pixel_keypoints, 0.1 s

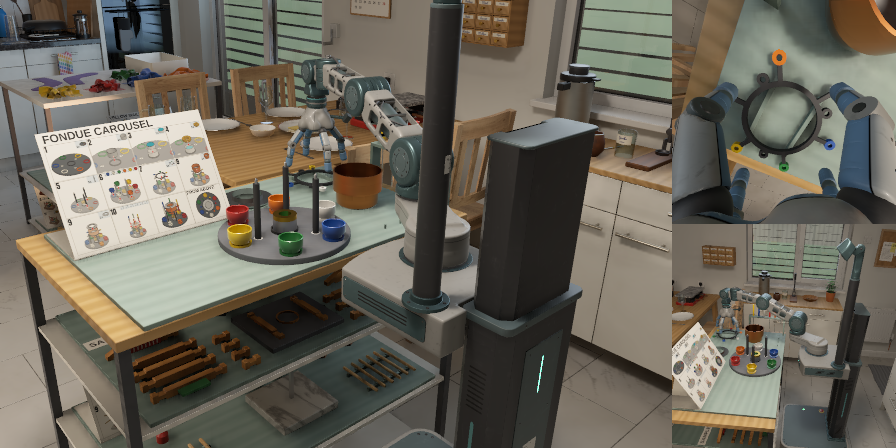R -59 -198 1979, -1 92 38, -92 15 -38, 158, tips 0 -88 158, 88 0 157, 0 89 157, -88 0 157. Base. Camera 673, 1 -92 -39

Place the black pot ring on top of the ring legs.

R480351504505405504454413506i500500500m500500500r500500500 B500500500
